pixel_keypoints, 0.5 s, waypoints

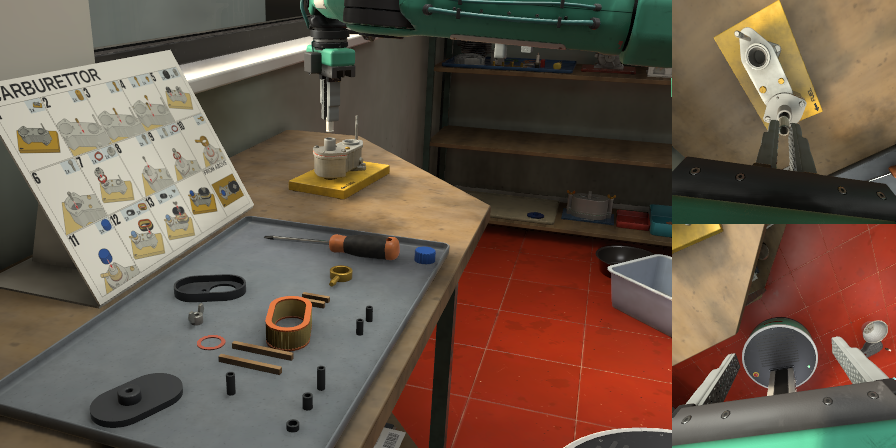R 335 -329 1327, -1 94 34, 60 -27 75, 110. L -11 -204 1310, 0 94 34, 44 31 -84, 13. Base. Camera 404, 1 -94 -34

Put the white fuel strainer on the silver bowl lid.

R682142500 L493240501495340505490337497 B500500500
